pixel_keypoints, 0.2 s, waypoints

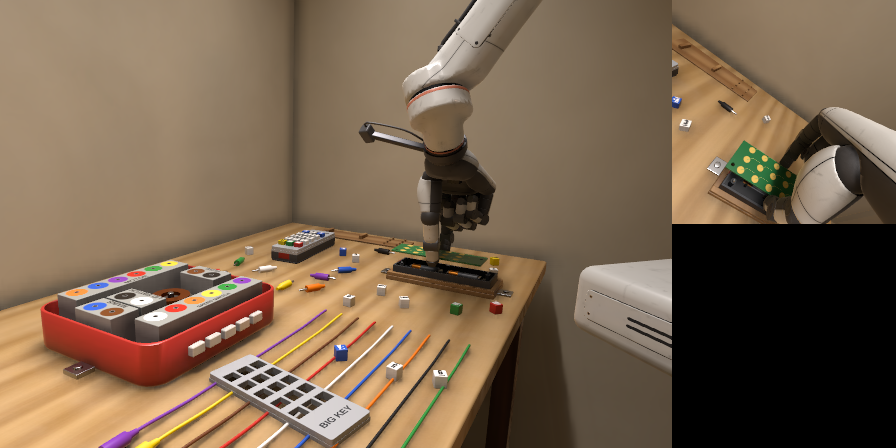R 182 45 875, -2 97 25, 50 -20 84, 28, tips 21 33 177, 21 99 178, 9 64 89, -14 60 80, -31 60 73. Base. Camera 281, 3 -98 -21

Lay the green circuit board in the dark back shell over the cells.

R612437484604543490610536476t501510498i501491498m500500500r500499500l501500500 B500500500
